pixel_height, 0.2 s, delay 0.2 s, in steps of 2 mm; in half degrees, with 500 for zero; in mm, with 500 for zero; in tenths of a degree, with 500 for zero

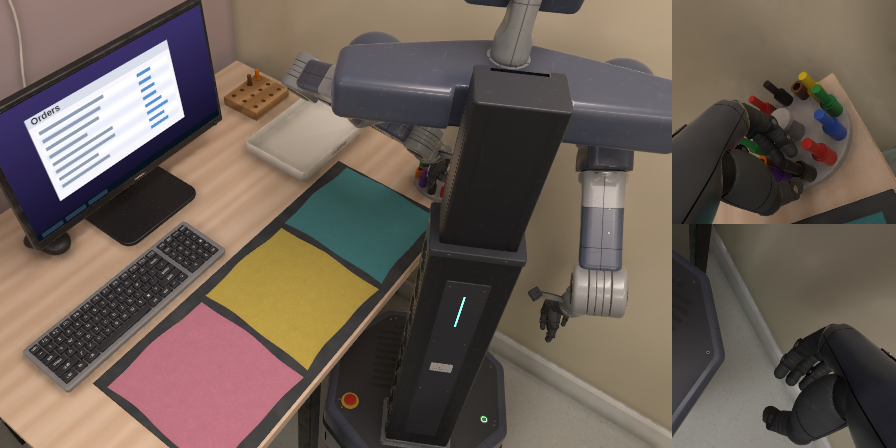R 588 1340 855, -4 96 -29, 12 30 95, 30, tips 15 24 125, 21 69 125, 4 69 125, -12 70 122, -28 72 109. L 284 1060 1107, -2 100 3, -49 2 -87, 19, tips 15 -29 125, 24 -64 125, 6 -64 126, -10 -40 66, -22 -40 58. Base. Camera 1843, 3 74 67, 100 -4 0

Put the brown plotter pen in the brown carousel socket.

R546330252500500500499t500500500i500500500m500500501r500501500l501500500 L434175396500500500501t500500500i500500500m500500500r500500500l501501501 B500500500
